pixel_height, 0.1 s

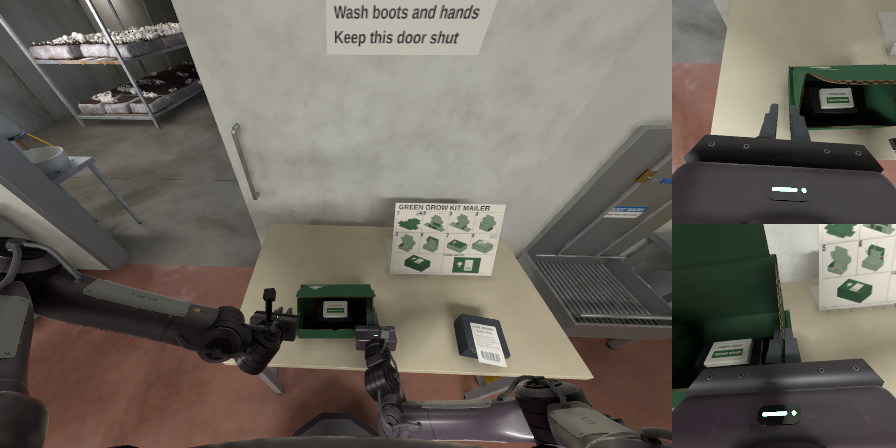R 111 705 312, 1 30 95, 100 1 -2, 2. L -147 631 276, 2 74 67, 99 5 -9, 16. Base. Head 0 45. Camera 819, 0 71 71, 100 0 0

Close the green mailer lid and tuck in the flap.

R369310114501500500501 L274305208486518512500 B500500500 E500500
